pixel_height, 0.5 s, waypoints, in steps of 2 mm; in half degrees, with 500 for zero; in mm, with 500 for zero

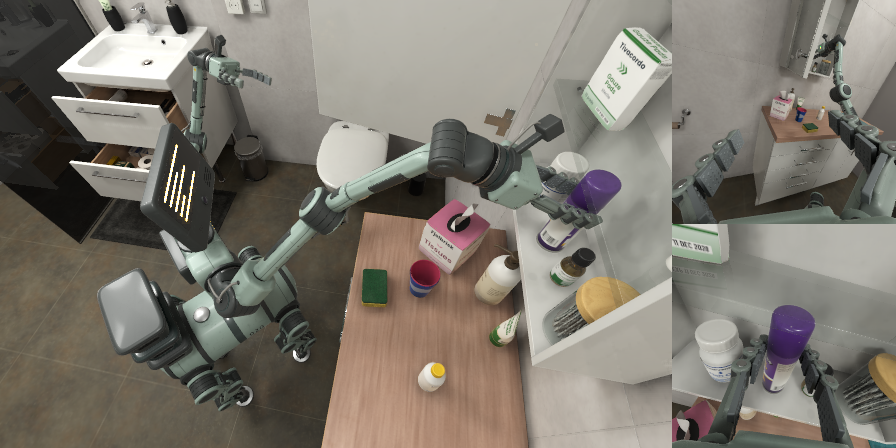R 360 426 325, 91 41 -10, -11 0 -99, 46. L -267 588 946, 83 7 -55, -47 -44 -76, 116. Camera 1860, -4 82 57, 100 4 0

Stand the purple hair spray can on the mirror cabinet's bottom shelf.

R579203717500500500514 L256082636
